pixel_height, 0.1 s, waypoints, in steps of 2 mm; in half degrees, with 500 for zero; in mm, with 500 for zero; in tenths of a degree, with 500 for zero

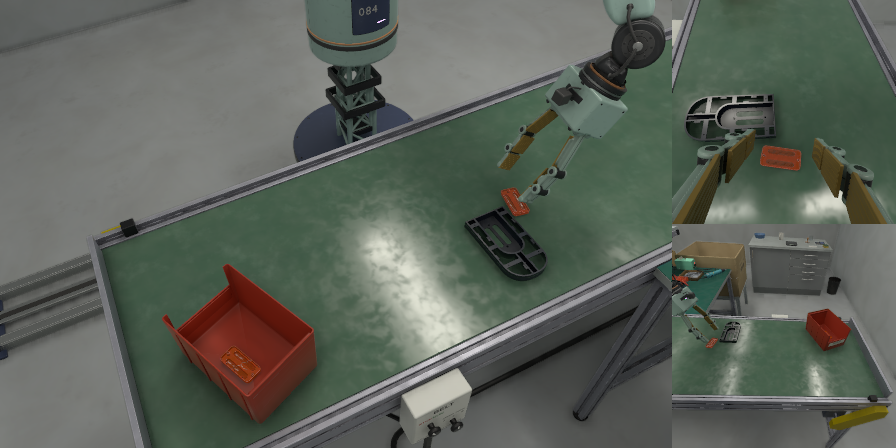R 343 886 869, -48 87 -11, -23 0 97, 94. Base. Camera 1719, -4 76 65, 100 6 0

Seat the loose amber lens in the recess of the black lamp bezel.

R520180408501500499501 B500501500
